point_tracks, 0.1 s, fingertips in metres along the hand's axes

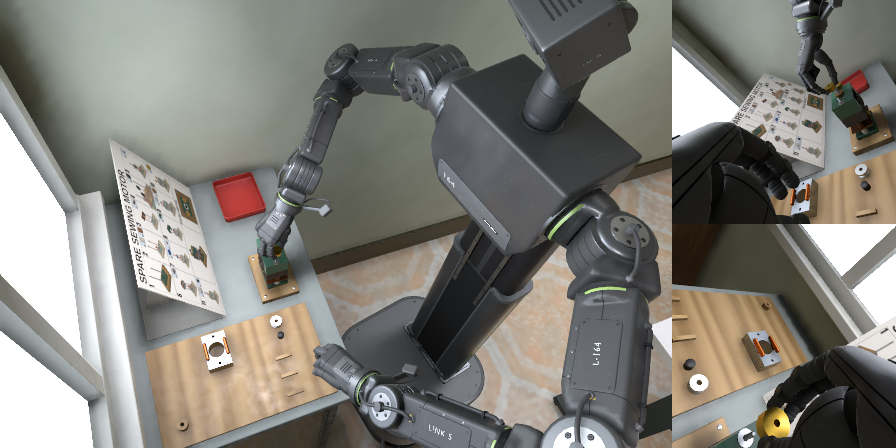R -138 59 1188, -8 55 83, -65 60 -46, 17, tips 13 24 104, 21 55 106, 5 54 105, -9 36 47, -18 35 43. L -10 269 981, -28 35 90, 67 74 -8, 19, tips 12 -24 104, 20 -55 105, 5 -55 105, -8 -34 56, -18 -33 50. Base. Camera 1220, 8 -55 -83
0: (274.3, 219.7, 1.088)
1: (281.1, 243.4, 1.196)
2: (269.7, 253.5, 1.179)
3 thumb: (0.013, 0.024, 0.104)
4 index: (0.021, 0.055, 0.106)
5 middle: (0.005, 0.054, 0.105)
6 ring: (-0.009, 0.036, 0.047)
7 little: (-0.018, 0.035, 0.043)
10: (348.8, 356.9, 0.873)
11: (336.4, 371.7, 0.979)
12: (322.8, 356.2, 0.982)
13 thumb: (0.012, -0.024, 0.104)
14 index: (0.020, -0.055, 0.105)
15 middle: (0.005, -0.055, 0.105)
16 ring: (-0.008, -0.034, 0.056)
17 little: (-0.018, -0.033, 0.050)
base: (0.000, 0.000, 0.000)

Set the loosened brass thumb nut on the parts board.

0: (274.1, 220.1, 1.087)
1: (278.7, 245.9, 1.192)
2: (271.8, 251.9, 1.182)
3 thumb: (0.015, 0.036, 0.101)
4 index: (0.019, 0.047, 0.103)
5 middle: (0.005, 0.049, 0.103)
7 little: (-0.018, 0.034, 0.043)
10: (348.9, 356.9, 0.873)
11: (336.5, 371.8, 0.979)
12: (322.9, 356.1, 0.982)
13 thumb: (0.012, -0.023, 0.104)
17 little: (-0.018, -0.033, 0.051)
